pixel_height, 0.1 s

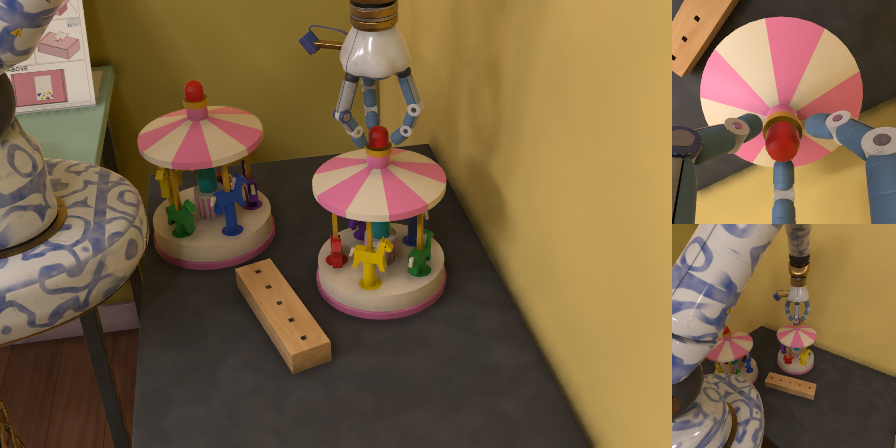R 31 514 1012, 0 100 1, 79 -1 62, 39, tips 0 -27 146, 24 14 146, -24 14 147. Base. Camera 759, -2 55 84, 100 4 0

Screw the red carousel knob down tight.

R376130244500443500499t500500500i500500500m500500500 B500500500
